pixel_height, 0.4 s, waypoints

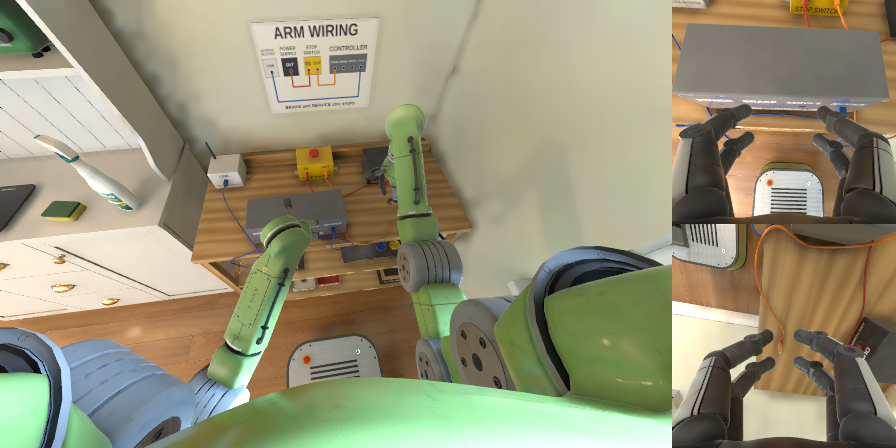R 180 548 459, 10 99 3, -33 0 94, 22, tips 18 -19 147, 18 19 147, -18 19 147, -18 -19 147. L -117 592 351, -8 82 57, 99 -1 15, 72, tips 18 44 146, 18 -44 147, -18 -44 147, -18 44 147. Base. Camera 727, 0 84 54, 100 0 0

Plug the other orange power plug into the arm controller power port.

R392193177499500500499i500500500m500500500r500500500 L297229134500500501501t500501500i500500500m500500500r500500500 B501499500
